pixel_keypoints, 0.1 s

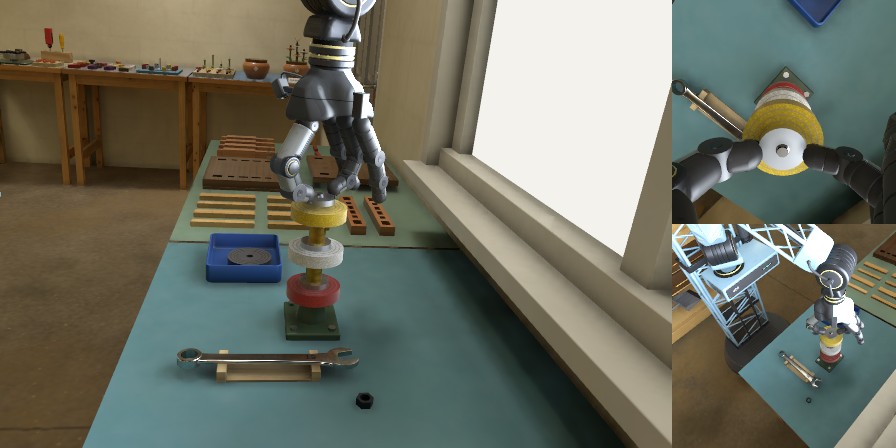R -22 -39 789, -8 93 34, 68 -20 70, 34, tips 0 -31 159, 30 103 173, 0 26 160, -30 95 176. Camera 441, 8 -94 -34

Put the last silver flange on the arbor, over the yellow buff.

R491332502474462508493455494t500510496i500505496m500486493r500500500
